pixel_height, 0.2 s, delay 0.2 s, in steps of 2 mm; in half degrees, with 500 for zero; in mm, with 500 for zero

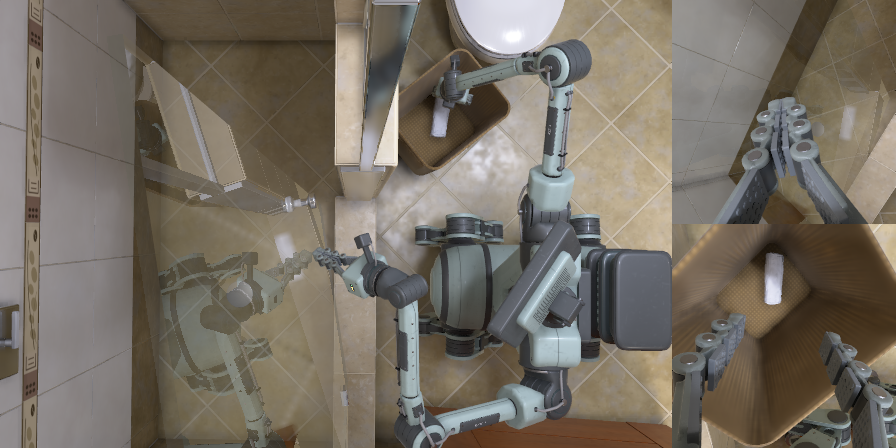R 286 1805 398, 14 99 9, 95 -11 -28, 72. L -70 1317 -49, -69 68 24, 66 45 60, 0. Camera 2293, -3 100 1, 100 3 0

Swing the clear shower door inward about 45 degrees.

R451096244 L297259488497494504501
